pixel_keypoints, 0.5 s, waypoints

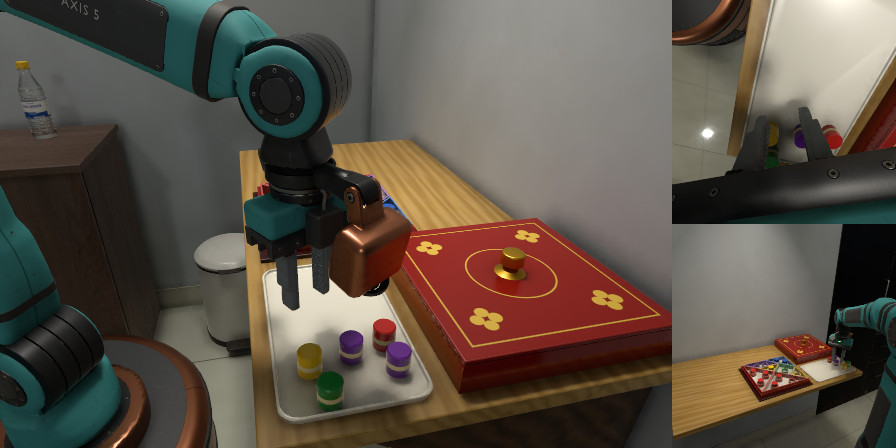R -34 74 485, 0 88 47, 74 -32 59, 33. Camera 366, 0 -89 -46

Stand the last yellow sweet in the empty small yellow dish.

R467500395451671402490636409
